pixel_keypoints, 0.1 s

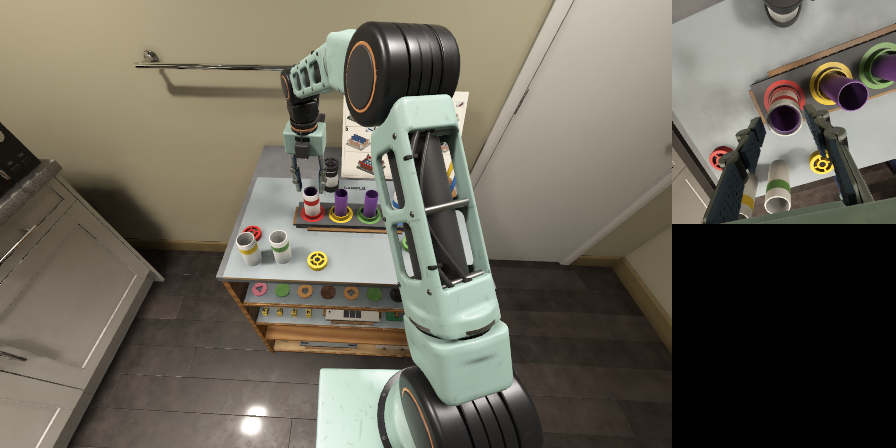R -75 -114 786, 0 64 77, 99 10 -8, 53. Base. Camera 685, 0 -64 -77

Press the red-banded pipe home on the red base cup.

R470385494465437493482440495 B500500500
